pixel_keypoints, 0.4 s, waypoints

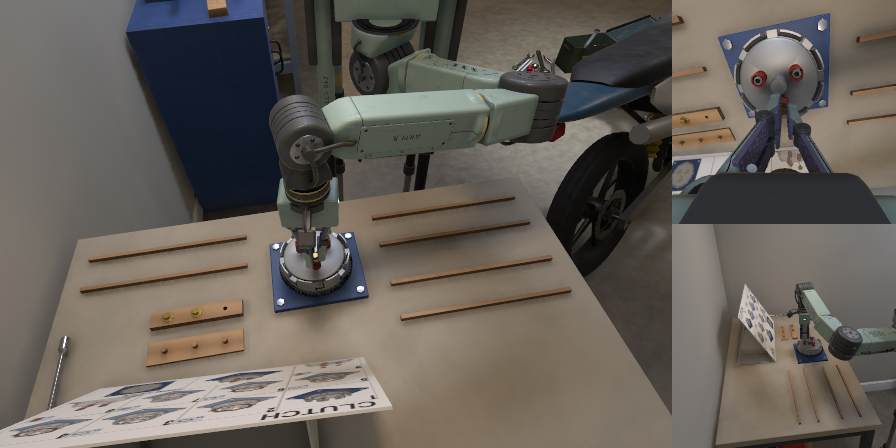R -34 46 691, 4 64 77, 100 -1 -3, 6. Base. Camera 661, -4 -64 -77

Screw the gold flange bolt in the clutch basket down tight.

R473469501475535509482546495 B499500500
